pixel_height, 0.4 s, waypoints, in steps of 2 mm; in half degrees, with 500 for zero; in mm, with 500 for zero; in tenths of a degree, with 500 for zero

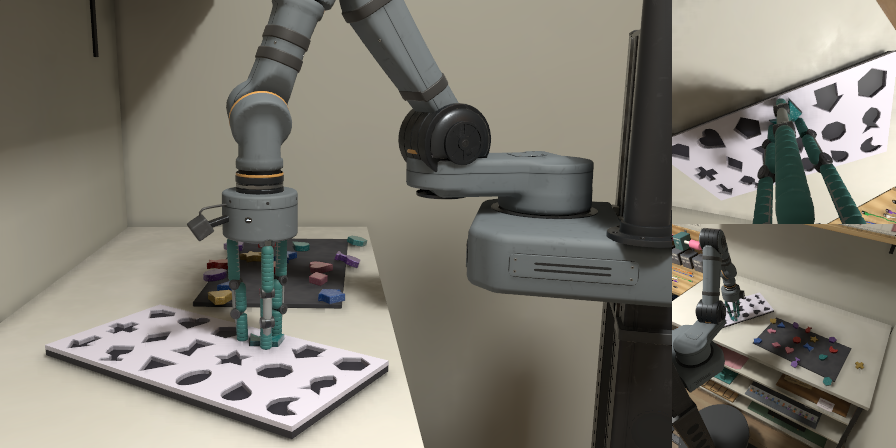R -102 345 922, -1 100 0, 98 1 -19, 40. Base. Camera 1197, 0 20 98, 100 0 0

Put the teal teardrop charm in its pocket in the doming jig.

R261324431500500500507 B500500500
